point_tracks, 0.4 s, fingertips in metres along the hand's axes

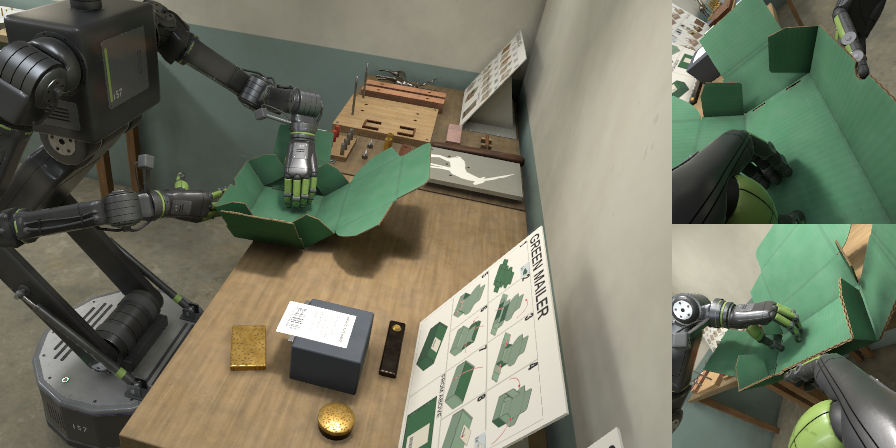R -297 -91 1252, 10 -42 90, 95 31 4, 96, tips 15 -12 123, 20 103 125, 3 106 125, -12 106 122, -28 105 102. L -107 -66 1322, -10 79 61, -1 -61 79, 36, tips 15 -22 124, 21 -72 126, 4 -72 125, -12 -73 121, -27 -75 109. Base. Camera 1507, 10 -84 -54
0: (187.5, 203.5, 1.144)
1: (181.0, 175.2, 1.249)
2: (229.6, 191.4, 1.255)
3 thumb: (0.015, -0.012, 0.123)
4 index: (0.020, 0.103, 0.125)
5 middle: (0.003, 0.106, 0.125)
6 ring: (-0.012, 0.106, 0.122)
7 little: (-0.028, 0.105, 0.102)
10: (293.6, 152.6, 1.249)
11: (291.5, 189.1, 1.344)
12: (290.2, 202.3, 1.300)
13 thumb: (0.015, -0.022, 0.124)
14 index: (0.021, -0.072, 0.126)
15 middle: (0.004, -0.072, 0.125)
16 ring: (-0.012, -0.073, 0.121)
17 little: (-0.027, -0.075, 0.109)
base: (0.000, 0.000, 0.000)

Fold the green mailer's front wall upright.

0: (202.9, 192.6, 1.123)
1: (190.6, 172.0, 1.233)
2: (240.6, 186.5, 1.242)
4 index: (0.021, 0.105, 0.125)
5 middle: (0.004, 0.107, 0.125)
6 ring: (-0.013, 0.106, 0.122)
7 little: (-0.028, 0.104, 0.102)
10: (292.8, 157.3, 1.254)
11: (290.7, 191.8, 1.353)
12: (289.2, 206.7, 1.306)
13 thumb: (0.015, -0.021, 0.124)
14 index: (0.022, -0.081, 0.126)
15 middle: (0.004, -0.073, 0.125)
